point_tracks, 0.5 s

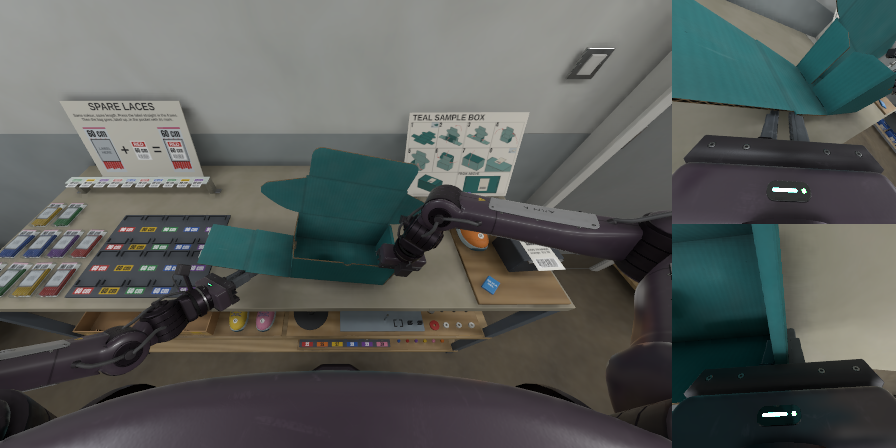R 146 144 648, -21 61 77, 98 12 17, 9. L -237 132 623, 58 -34 74, 80 13 -58, 14. Base. Head 0 52. Camera 1493, 0 -61 -79
0: (403.9, 251.7, 0.556)
1: (380.8, 272.5, 0.645)
2: (390.1, 273.3, 0.650)
10: (206.2, 295.4, 0.534)
11: (253.4, 272.0, 0.613)
12: (246.3, 268.9, 0.632)
base: (0.000, 0.000, 0.000)
head: (-0.001, 0.908)

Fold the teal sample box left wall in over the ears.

0: (391.6, 252.8, 0.557)
1: (378.6, 274.5, 0.650)
2: (387.0, 274.4, 0.650)
10: (208.8, 293.8, 0.539)
11: (255.2, 270.7, 0.618)
12: (248.3, 268.3, 0.638)
